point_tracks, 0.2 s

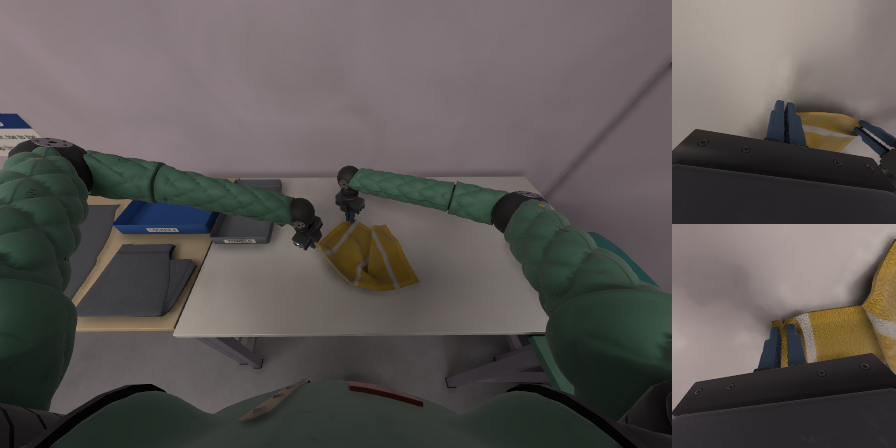R 61 -22 957, 6 69 72, 80 40 -45, 9. L -84 74 826, 10 51 85, 48 -78 41, 3. Base. Head 0 49. Camera 727, 0 -65 -76
0: (348.7, 196.1, 0.870)
1: (346.4, 216.6, 0.963)
2: (352.1, 219.3, 0.950)
10: (305.3, 227.1, 0.724)
11: (314.0, 240.7, 0.831)
12: (310.7, 245.7, 0.822)
base: (0.000, 0.000, 0.000)
head: (0.000, 0.850)

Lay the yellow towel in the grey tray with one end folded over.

0: (349.2, 197.2, 0.872)
1: (347.2, 217.6, 0.964)
2: (352.3, 220.0, 0.952)
10: (305.3, 227.1, 0.724)
11: (314.1, 240.4, 0.832)
12: (310.5, 245.9, 0.821)
head: (0.000, 0.847)
